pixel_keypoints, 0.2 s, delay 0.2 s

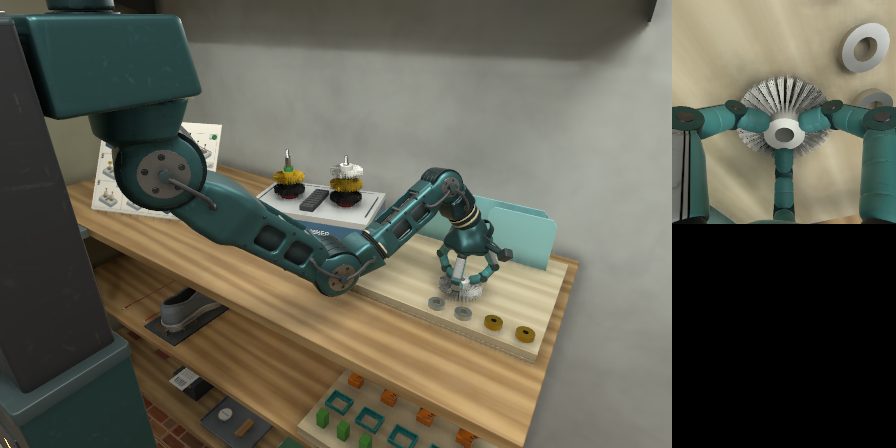R 272 131 904, 0 89 45, -100 1 -2, 30, tips 0 -23 135, 20 12 135, -21 12 135. Base. Camera 1366, 0 -89 -45

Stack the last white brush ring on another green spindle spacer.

R622474517619548516605548512t500506497i490494494m510494494 B500500500
